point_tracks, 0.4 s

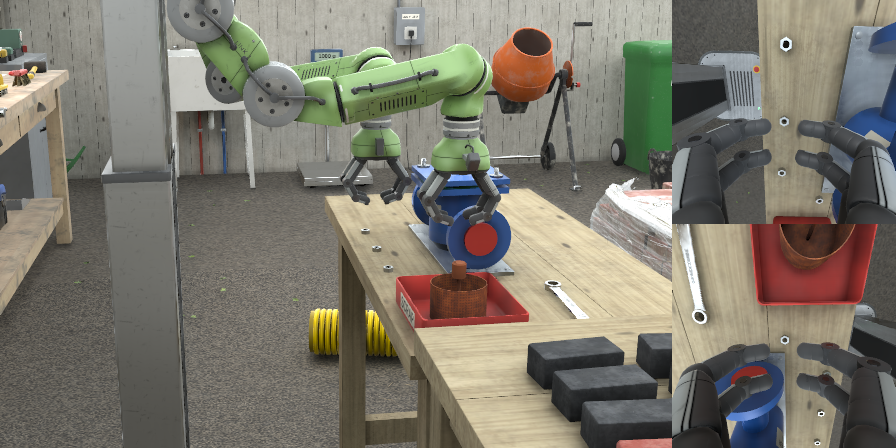R 206 -1 1520, 1 96 27, -99 5 -14, 26, tips 18 -21 131, 18 21 131, -18 21 131, -18 -21 131. L 76 -41 1753, 0 96 26, 99 -4 13, 26, tips 18 21 130, 18 -21 131, -18 -21 130, -18 20 130. Base. Camera 1315, -1 -96 -26
0: (459.4, 152.5, 1.488)
1: (470.3, 221.8, 1.524)
2: (444.1, 223.0, 1.517)
3: (0.018, -0.021, 0.131)
4: (0.018, 0.021, 0.131)
5: (-0.018, 0.021, 0.131)
6: (-0.018, -0.021, 0.131)
10: (374.6, 141.2, 1.722)
11: (385.5, 201.6, 1.756)
12: (362.4, 202.5, 1.750)
13: (0.018, 0.021, 0.130)
14: (0.018, -0.021, 0.131)
15: (-0.018, -0.021, 0.130)
16: (-0.018, 0.020, 0.130)
base: (0.000, 0.000, 0.000)

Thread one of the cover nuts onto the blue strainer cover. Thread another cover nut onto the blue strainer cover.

0: (457.3, 197.4, 1.507)
1: (468.2, 264.9, 1.542)
2: (442.3, 266.3, 1.536)
3: (0.018, -0.021, 0.130)
5: (-0.018, 0.021, 0.130)
10: (374.4, 169.8, 1.738)
11: (385.6, 229.2, 1.772)
12: (362.7, 230.2, 1.766)
13: (0.018, 0.022, 0.130)
16: (-0.018, 0.021, 0.131)
